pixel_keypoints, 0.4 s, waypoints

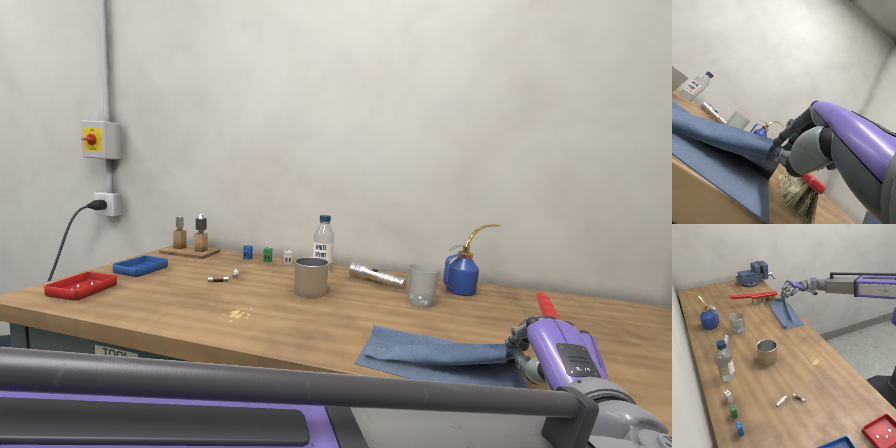R 267 184 498, 5 38 92, 11 -92 37, 0, tips 15 43 120, 24 55 121, 6 54 121, -8 28 64, -17 31 56. Camera 310, 7 -98 -16

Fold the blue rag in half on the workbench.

R723725479680699503680678493t501511495i498492497m500496498r500500499l501500501
